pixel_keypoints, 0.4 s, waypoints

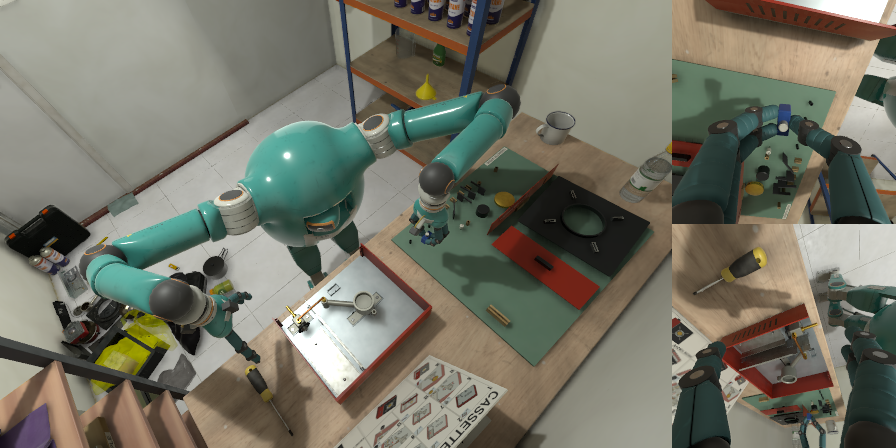R -202 237 805, 38 44 82, -32 -76 56, 126, tips 0 -75 145, 12 74 147, -12 74 147. L 245 30 935, 13 53 84, -73 -52 45, 9, tips 0 13 145, 12 -13 147, -12 -13 146. Base. Camera 972, -13 -54 -83

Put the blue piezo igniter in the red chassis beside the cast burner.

R379633500418697500407610500t500500500i500500500m500500500 L533524506533554503538560506t500484492i500513494m500512495 B500500500
